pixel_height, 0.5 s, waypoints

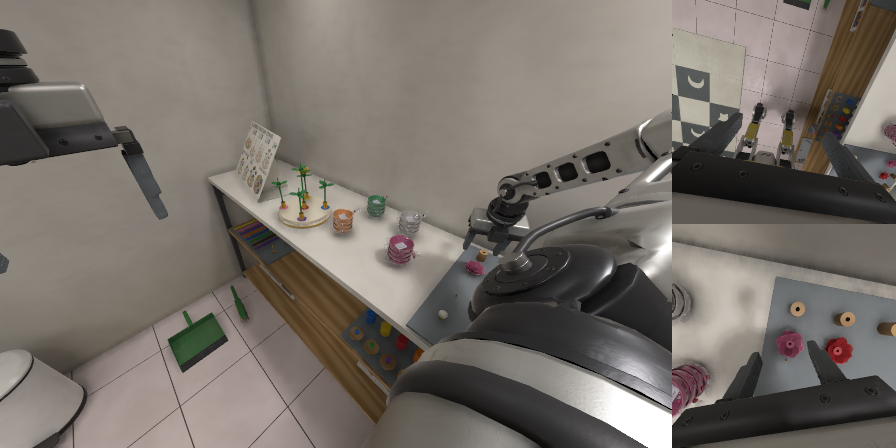R 400 406 468, 9 97 22, 94 0 -35, 63. L -247 130 179, 0 100 0, 71 0 71, 110. Base. Head -45 35. Camera 501, 0 57 82, 100 0 0

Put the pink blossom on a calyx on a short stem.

R475266026501501500500 L085228370
